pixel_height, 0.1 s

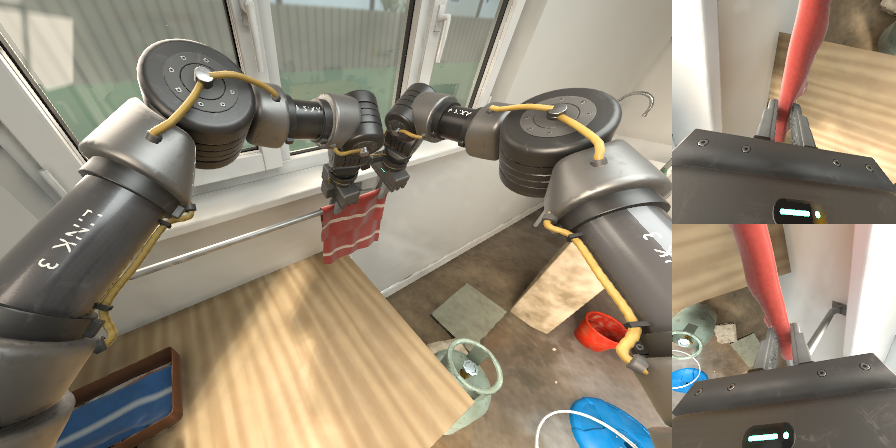R 133 362 606, -13 93 35, -47 -37 80, 19. L -2 361 526, -13 93 35, 46 37 -80, 18. Base. Head 3 39. Camera 745, 0 63 78, 100 0 0

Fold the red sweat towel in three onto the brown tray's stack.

R378190385500500500497 L334205386500500500497 B500500500
